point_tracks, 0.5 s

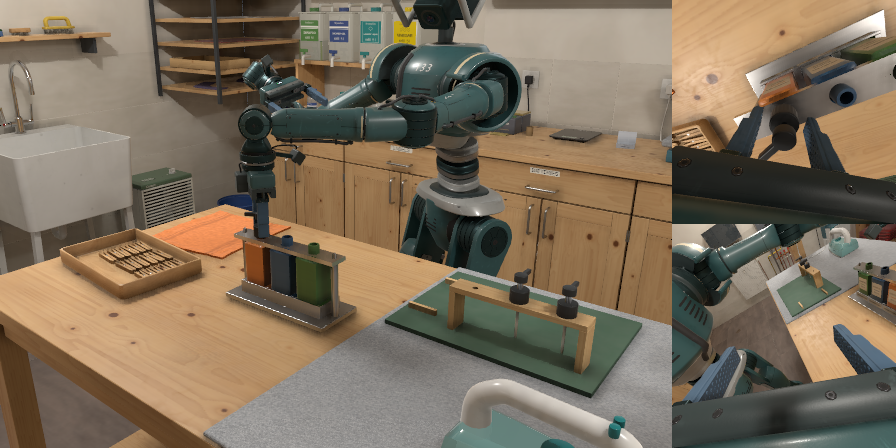R -77 -291 1571, 66 52 -54, -75 42 -51, 110. L -150 5 1244, 1 94 33, 27 32 -91, 49. Base. Camera 565, -1 -94 -33
0: (275.6, 88.3, 1.636)
1: (323.9, 99.5, 1.604)
2: (283.8, 116.2, 1.538)
10: (257.2, 166.9, 1.204)
11: (263.0, 231.0, 1.213)
12: (257.4, 219.8, 1.276)
base: (0.000, 0.000, 0.000)

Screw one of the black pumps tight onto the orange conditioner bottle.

0: (275.7, 88.2, 1.636)
1: (324.0, 99.4, 1.604)
2: (283.9, 116.1, 1.538)
10: (257.2, 166.6, 1.203)
11: (263.9, 232.9, 1.201)
12: (255.9, 217.6, 1.286)
